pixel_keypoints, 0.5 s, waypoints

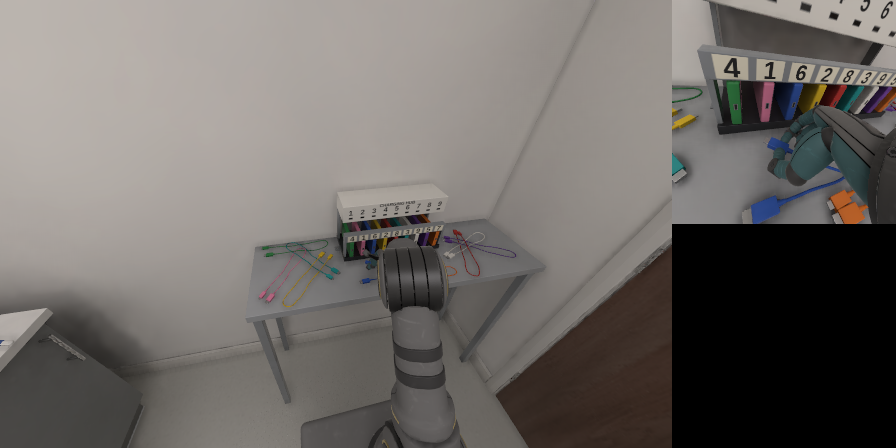R 123 148 832, -48 55 69, 46 -51 73, 3, tips 15 27 90, 15 49 91, 5 37 53. Base. Camera 1504, 0 -81 -59

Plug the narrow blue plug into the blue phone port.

R562533533533555505535554497t500508497i501493497m500500500 B500500500
